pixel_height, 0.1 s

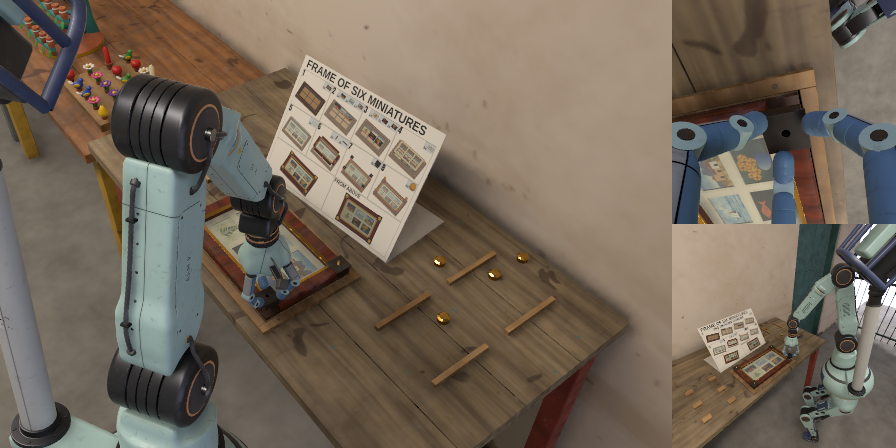R -118 1002 863, 1 100 0, -100 1 9, 32, tips 0 -23 145, 20 13 145, -21 12 145. Base. Camera 1075, 1 69 72, 100 -1 0

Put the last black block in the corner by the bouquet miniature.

R267296062500500500485t500503499i496496499m505498498
